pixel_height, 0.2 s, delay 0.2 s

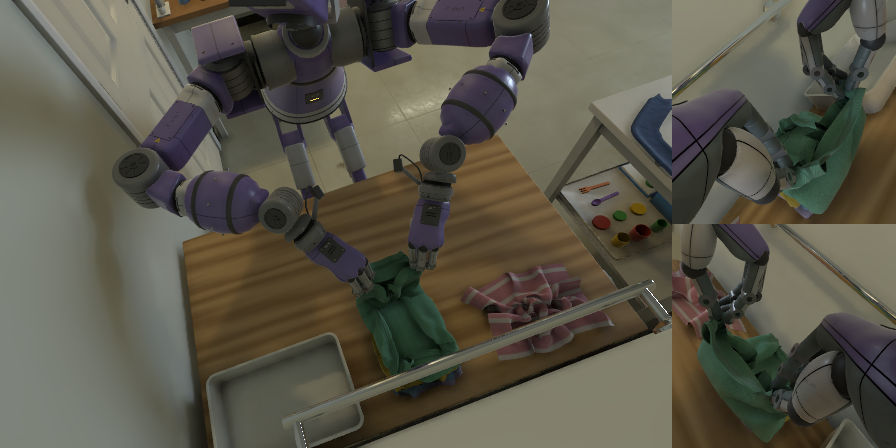R -32 717 277, 22 96 -16, 76 -27 -58, 0, tips 17 45 122, 21 58 125, 4 57 124, -12 53 122. L 84 719 316, -7 96 -27, 24 28 93, 0, tips 15 -43 122, 17 -57 125, 4 -52 123, -12 -51 122. Base. Camera 872, -10 86 50, 99 11 0

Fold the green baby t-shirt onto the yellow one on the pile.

R364287169496505496500t502523487i498482492m501492496r500500500 L421268168495497501500t505474486i503520492m501506497r500500500 B500500500
